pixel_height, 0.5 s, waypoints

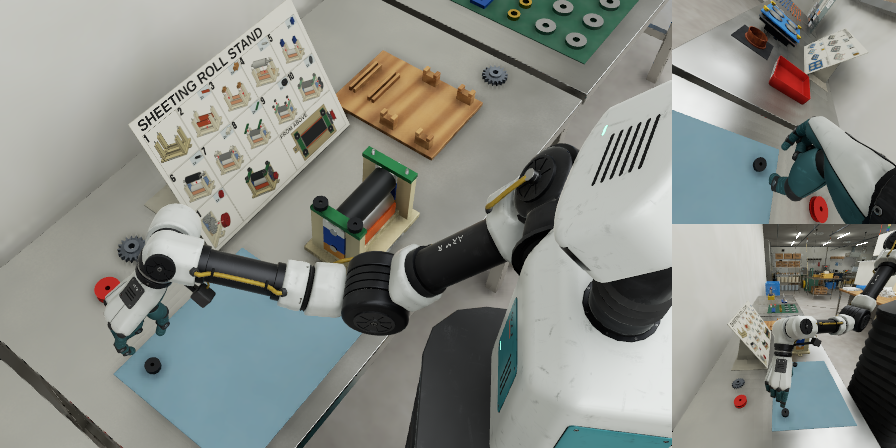R -315 1138 565, 0 100 0, -78 0 -62, 24, tips 15 19 124, 15 74 125, 6 43 74, -10 40 66, -21 39 59. Base. Camera 1233, 0 82 57, 100 0 0

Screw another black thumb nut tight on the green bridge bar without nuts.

R145349073500494500499t500500500i500500500m500500500r500500500l500500500 B500500500
